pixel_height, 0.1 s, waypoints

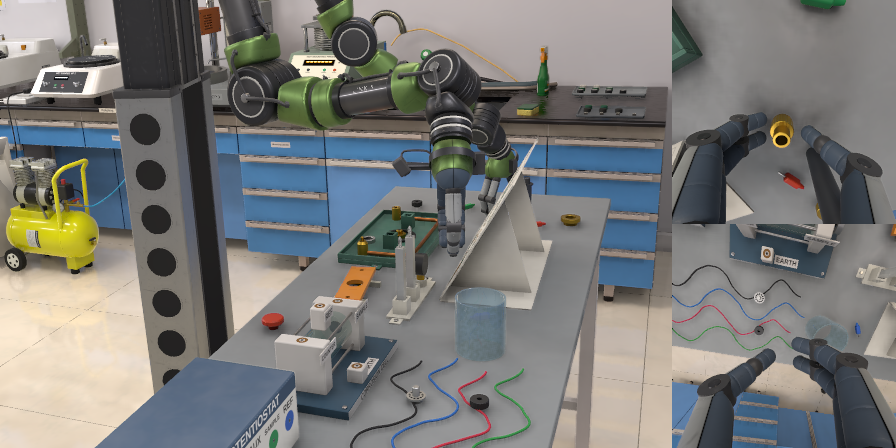R 150 420 1144, 0 100 0, 9 0 100, 18, tips 0 -18 146, 12 17 147, -12 17 147. L 367 627 1903, 0 100 -1, 78 1 63, 37, tips 0 28 146, 12 -27 146, -12 -27 146. Base. Camera 651, -2 32 95, 100 5 0

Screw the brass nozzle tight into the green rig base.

R451240231499501500501t500500500i500500500m500500500 L500211020500500500493t500495500i500504500m500504500 B500500501
